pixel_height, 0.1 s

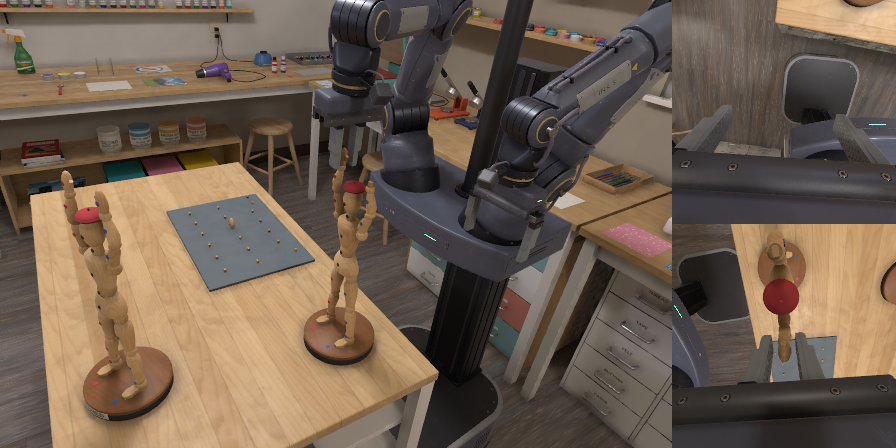R 35 314 733, -3 100 4, -86 0 -52, 24. L 327 441 709, 0 100 0, -58 0 81, 110. Base. Camera 707, 4 52 85, 100 -7 0

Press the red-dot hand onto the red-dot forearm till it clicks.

R342158392500500500501 L494238265 B500500500
